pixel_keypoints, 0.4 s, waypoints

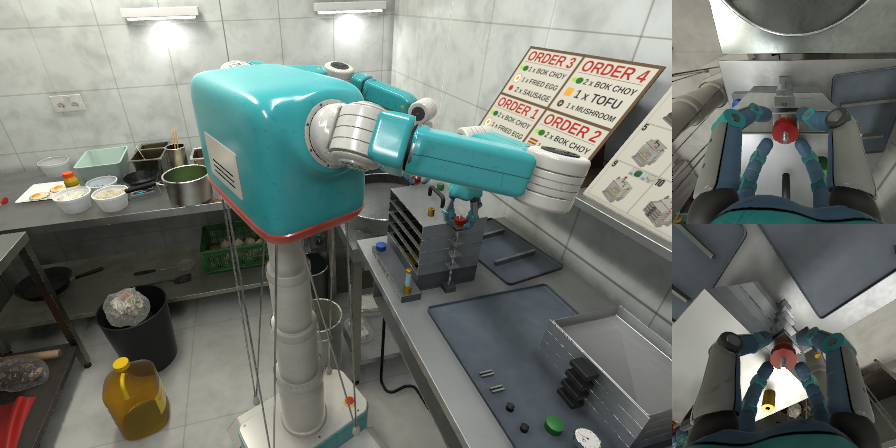R 325 -11 988, 2 85 52, -93 20 -30, 41, tips 0 -27 123, 27 0 123, 0 27 123, -27 0 123. L 258 -146 1212, 2 86 51, 52 -44 73, 41, tips 0 27 123, 27 0 123, 0 -28 123, -28 0 123. Base. Camera 746, -2 -86 -52

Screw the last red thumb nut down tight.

R629430499623483518621502481i500500500m500500500r500500500 L582377499581426497576435502t500500500i500500500m500500500r500500500 B500500500
